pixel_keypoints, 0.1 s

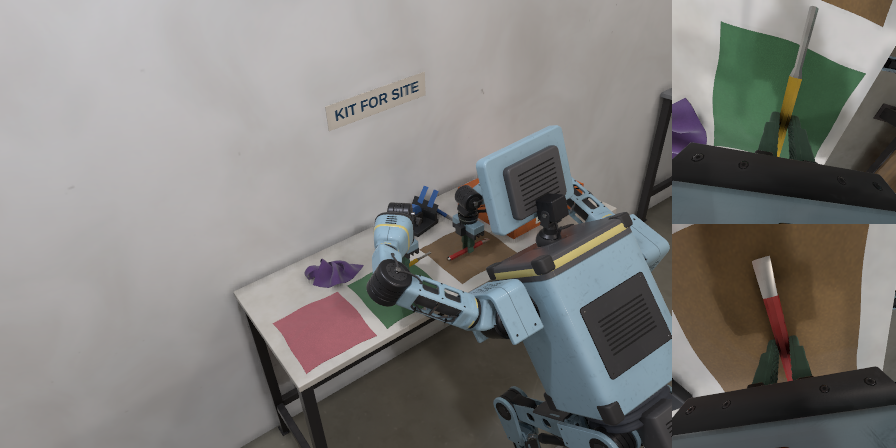R 471 84 1870, 13 82 56, 50 43 -75, 16. L 224 137 1734, 13 81 57, 55 42 -72, 14. Base. Camera 1213, -13 -82 -56

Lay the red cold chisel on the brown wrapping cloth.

R630493500629532497632536503 L564517500568562502564558497 B500500500
